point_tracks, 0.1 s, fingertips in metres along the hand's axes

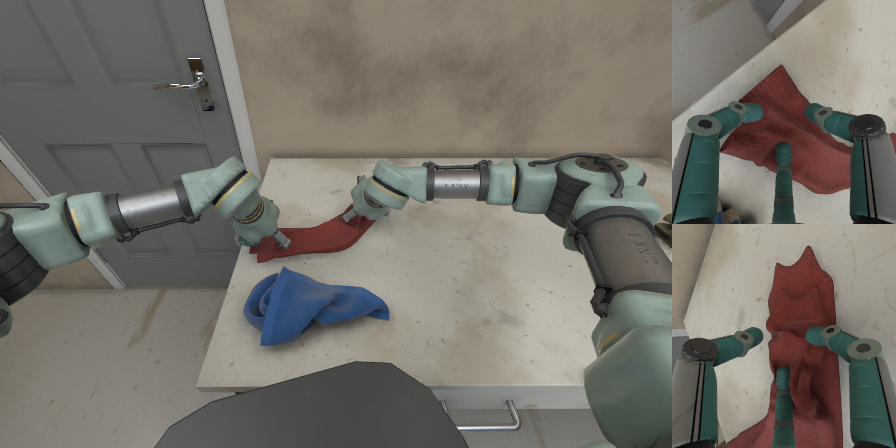R 65 -47 740, -14 10 99, 15 99 -7, 52, tips 0 -33 146, 30 17 147, -30 17 148. L -154 25 663, 4 34 94, 6 -94 34, 50, tips 0 33 147, 29 -17 147, -28 -17 146. Base. Head -15 42. Camera 1273, 0 -74 -67
0: (372.5, 196.2, 0.622)
1: (358.0, 191.4, 0.743)
2: (362.3, 218.5, 0.737)
3 thumb: (0.000, -0.033, 0.146)
4 index: (0.030, 0.017, 0.147)
5 middle: (-0.030, 0.017, 0.148)
10: (252.7, 214.5, 0.550)
11: (270.8, 219.6, 0.675)
12: (266.6, 248.1, 0.651)
13 thumb: (0.000, 0.033, 0.147)
14 index: (0.029, -0.017, 0.147)
15 middle: (-0.028, -0.017, 0.146)
base: (0.000, 0.000, 0.000)
head: (-0.262, 0.733)

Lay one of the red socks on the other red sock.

0: (373.2, 192.8, 0.622)
1: (358.6, 188.7, 0.742)
2: (362.8, 215.4, 0.737)
4 index: (0.029, 0.017, 0.147)
5 middle: (-0.029, 0.017, 0.148)
10: (249.5, 212.2, 0.547)
11: (268.2, 217.5, 0.672)
12: (263.8, 246.5, 0.648)
13 thumb: (0.000, 0.033, 0.146)
